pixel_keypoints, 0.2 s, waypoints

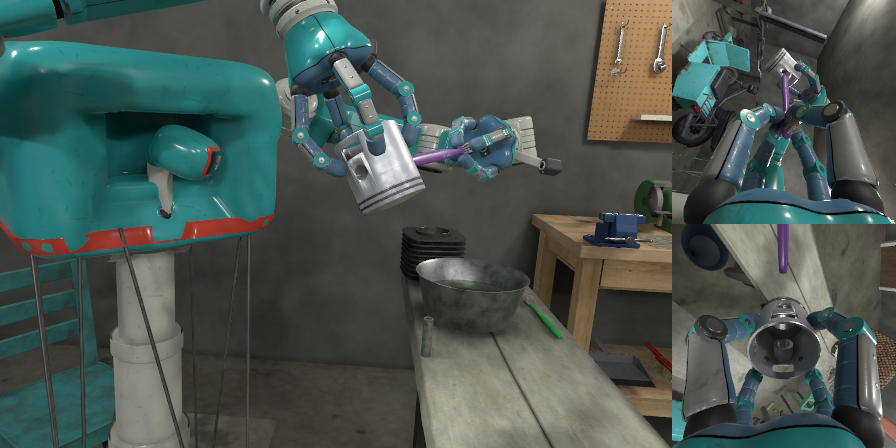R 30 -66 467, 42 91 -5, 10 -11 -99, 54, tips 0 -37 122, 37 0 122, 0 30 122, -30 0 122. L 157 -90 638, -56 19 -81, 73 -36 -59, 7, tips 0 17 122, 9 0 123, 0 -4 122, -10 0 123. Camera 331, 4 -98 -21

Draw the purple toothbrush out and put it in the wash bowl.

R477215502526400487537376518t500538481i451493466m509463479r537491479 L657380505632386511619398504t500469476i458500452m500537457r542500453
